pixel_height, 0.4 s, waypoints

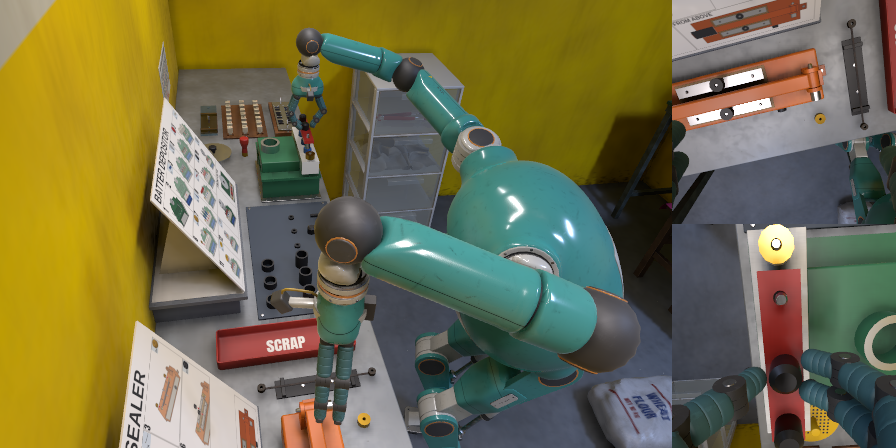R -45 673 1291, -2 100 -1, -98 -2 -20, 22, tips 0 -20 145, 12 20 146, -12 18 146. L 34 561 392, 0 100 0, 8 0 100, 126, tips 0 75 145, 12 -74 147, -12 -74 147. Base. Camera 862, 4 63 78, 100 -7 0

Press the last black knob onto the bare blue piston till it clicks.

R305122191500500500507t500497501i500503500m500505501 L333361301 B500500500
